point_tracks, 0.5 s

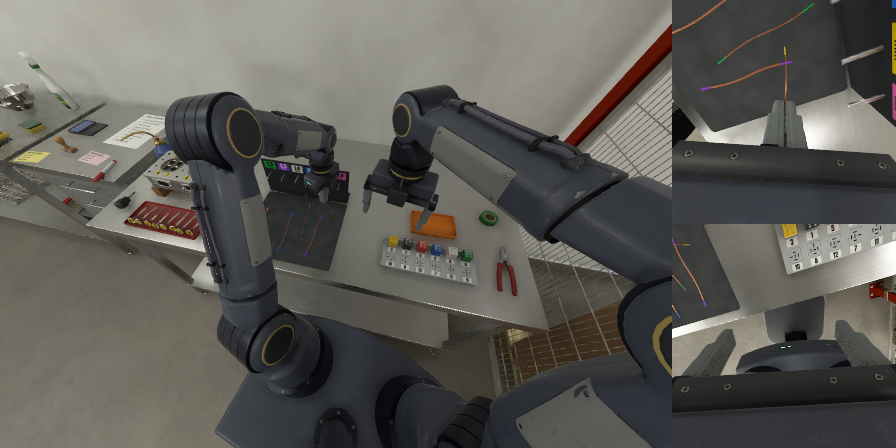R 125 -20 495, 0 60 80, 91 34 -25, 110. L -41 -87 749, 0 60 80, 63 -63 47, 1. Camera 1546, 0 -60 -80
0: (405.1, 171.7, 0.399)
1: (363.9, 204.8, 0.511)
2: (421.0, 224.0, 0.479)
10: (320.9, 168.5, 0.653)
11: (324.8, 195.2, 0.754)
12: (320.8, 198.7, 0.745)

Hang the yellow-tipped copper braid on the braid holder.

0: (405.2, 171.8, 0.399)
1: (363.9, 204.8, 0.511)
2: (421.1, 224.0, 0.479)
10: (319.0, 157.0, 0.686)
11: (322.3, 183.5, 0.789)
12: (319.6, 187.7, 0.776)
